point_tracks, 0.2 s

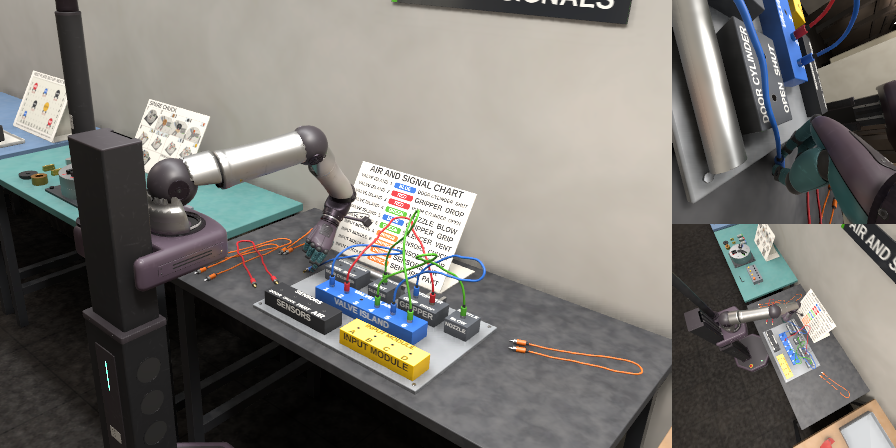R -67 127 1956, -41 81 41, -15 39 -91, 2, tips 15 34 124, 16 58 125, 7 44 65, -10 41 58, -21 40 52. Base. Camera 1726, 2 -92 -40
0: (329.0, 233.1, 1.906)
1: (313.2, 264.0, 1.966)
2: (311.9, 267.3, 1.946)
3: (0.015, 0.034, 0.124)
4: (0.016, 0.058, 0.125)
5: (0.007, 0.044, 0.065)
6: (-0.010, 0.041, 0.058)
7: (-0.021, 0.040, 0.052)
base: (0.000, 0.000, 0.000)

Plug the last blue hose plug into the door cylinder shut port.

0: (329.7, 224.2, 1.895)
1: (313.7, 255.7, 1.954)
2: (312.5, 258.7, 1.935)
3: (0.018, 0.057, 0.115)
4: (0.020, 0.035, 0.115)
5: (0.007, 0.045, 0.063)
6: (-0.011, 0.042, 0.057)
